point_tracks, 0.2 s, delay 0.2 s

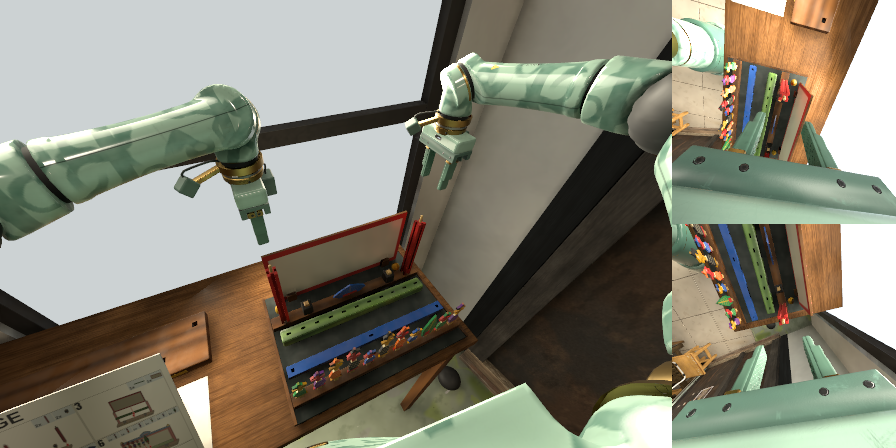R 236 -112 624, 0 72 70, -40 -64 66, 52. L -149 7 502, 0 72 69, -41 -64 66, 52. Base. Camera 759, 0 -72 -69
0: (448.4, 128.1, 0.540)
1: (443.1, 184.7, 0.600)
2: (423.9, 169.1, 0.648)
10: (242.9, 173.5, 0.419)
11: (254.2, 215.0, 0.526)
12: (262.0, 238.9, 0.479)
base: (0.000, 0.000, 0.000)

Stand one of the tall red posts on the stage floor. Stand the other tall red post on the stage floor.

0: (435.8, 170.9, 0.609)
1: (432.3, 217.8, 0.669)
2: (415.6, 201.6, 0.716)
10: (256.3, 219.3, 0.490)
11: (264.4, 247.7, 0.597)
12: (271.8, 271.3, 0.549)
